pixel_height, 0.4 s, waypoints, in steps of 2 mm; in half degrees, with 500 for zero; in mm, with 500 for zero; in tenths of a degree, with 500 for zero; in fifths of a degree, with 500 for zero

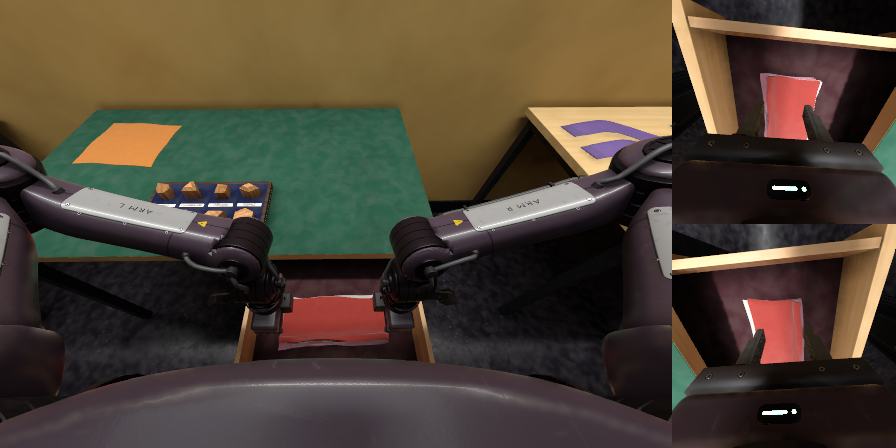R 122 583 152, 0 100 0, 1 0 -100, 55. L -134 583 148, 0 100 0, -1 0 100, 55. Base. Head 0 54. Camera 1389, 0 82 58, 100 0 0

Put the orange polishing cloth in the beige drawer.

R387245452500500500500 L277246452500500500500 B500500500 E499500
